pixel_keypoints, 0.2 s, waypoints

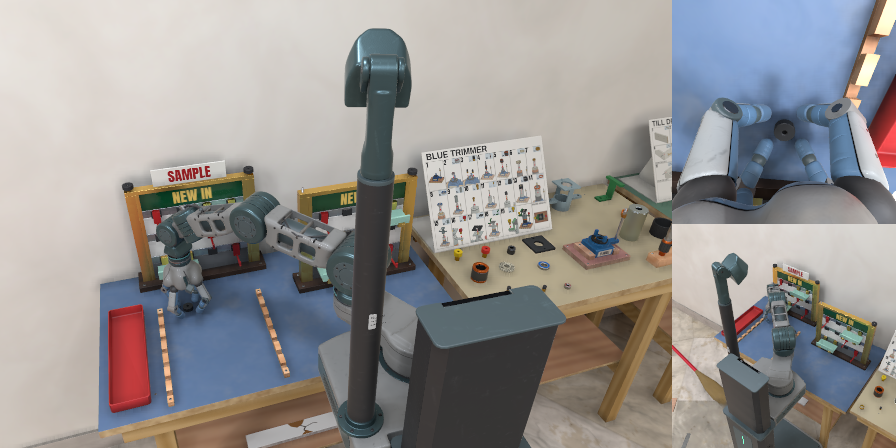R -422 232 1590, -1 83 55, -94 -20 27, 52, tips 0 -36 157, 36 0 158, 0 36 158, -36 0 158. Base. Camera 1096, 2 -83 -55

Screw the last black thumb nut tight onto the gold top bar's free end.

R346570500360623502344616499t500511501i488500500m500487500r512500500 B500500500
